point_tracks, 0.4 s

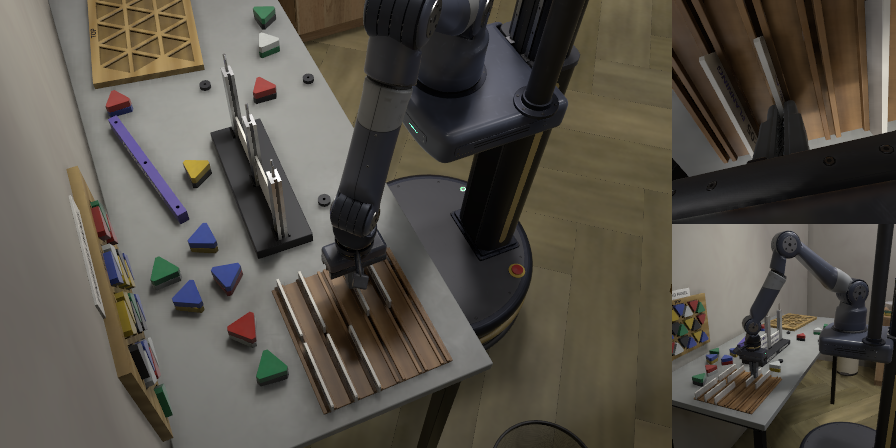R 34 109 1311, 1 58 82, -92 33 -22, 4. Base. Camera 1167, -1 -57 -82
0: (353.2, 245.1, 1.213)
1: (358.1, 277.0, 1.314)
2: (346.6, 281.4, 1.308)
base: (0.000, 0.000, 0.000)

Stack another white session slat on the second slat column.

0: (353.2, 241.6, 1.204)
1: (357.1, 274.5, 1.304)
2: (347.6, 278.1, 1.300)
